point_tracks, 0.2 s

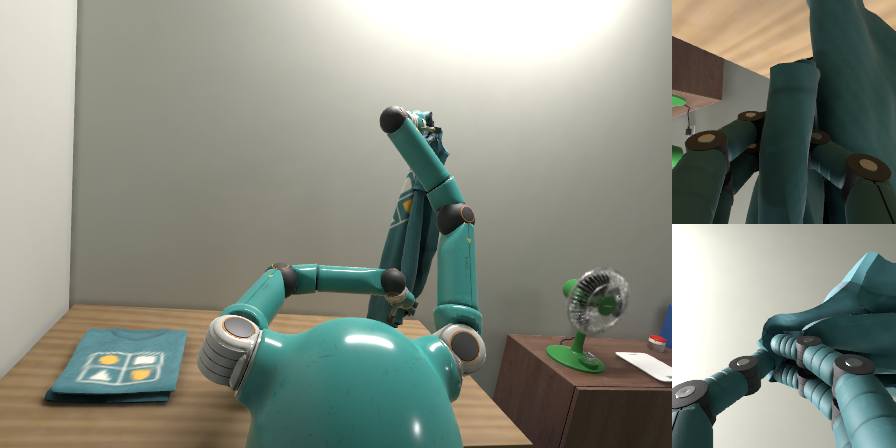R 284 -274 1287, 58 -4 81, -15 98 15, 0, tips 0 -14 144, 12 -1 145, -12 -1 144. L 214 263 1346, 27 45 85, -86 -28 42, 0, tips 0 10 147, 12 -6 147, -12 -6 148. Base. Camera 669, 14 -97 -18
0: (412.1, 125.8, 1.189)
1: (430.1, 128.4, 1.285)
2: (428.9, 135.1, 1.288)
3: (0.000, -0.014, 0.144)
4: (0.012, -0.001, 0.145)
5: (-0.012, -0.001, 0.144)
10: (397.6, 294.9, 1.244)
11: (400.0, 305.5, 1.350)
12: (405.9, 307.8, 1.342)
13: (0.000, 0.010, 0.147)
14: (0.012, -0.006, 0.147)
15: (-0.012, -0.006, 0.148)
base: (0.000, 0.000, 0.000)

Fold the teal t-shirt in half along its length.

0: (414.5, 126.2, 1.187)
1: (430.7, 128.9, 1.286)
2: (429.4, 135.6, 1.289)
3: (0.000, 0.004, 0.135)
4: (0.012, -0.015, 0.137)
5: (-0.012, -0.013, 0.138)
10: (394.4, 294.8, 1.228)
11: (396.7, 305.8, 1.335)
12: (402.6, 308.3, 1.326)
13: (0.000, -0.016, 0.132)
14: (0.012, 0.013, 0.137)
15: (-0.012, 0.016, 0.137)
